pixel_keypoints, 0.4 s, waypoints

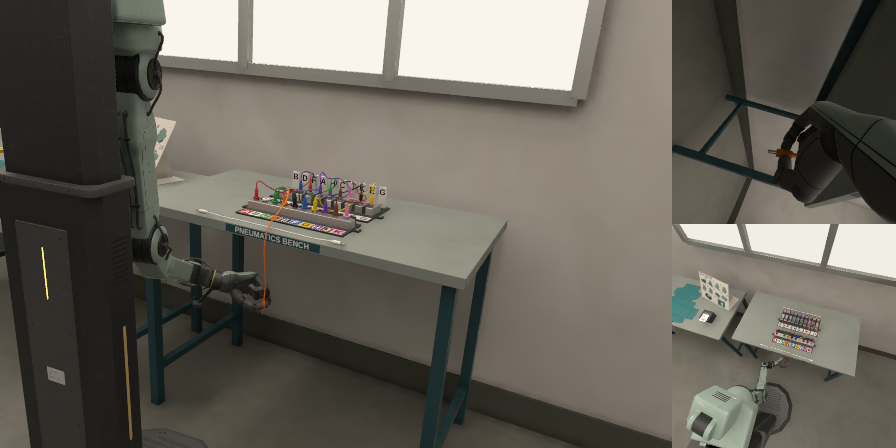R -219 260 1686, 76 57 -31, 54 -29 79, 0, tips 21 43 128, 26 67 130, 8 53 78, -13 50 70. Base. Camera 1400, 7 -95 -31

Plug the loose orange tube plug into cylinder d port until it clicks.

R397582483422619481426615481t503517492i502484490m500501498r499502497 B500500500
